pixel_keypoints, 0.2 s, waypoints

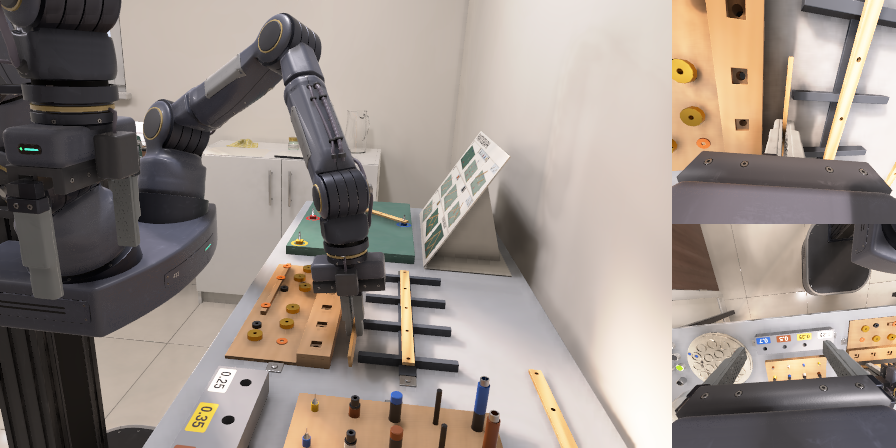R -222 29 444, -4 95 31, 13 -31 94, 110. L 30 167 788, 10 95 30, 99 -6 -14, 5. Base. Camera 430, 4 -95 -31

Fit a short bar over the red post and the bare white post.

R241347501208590501295511501 L511550497542646489530650490 B500500500
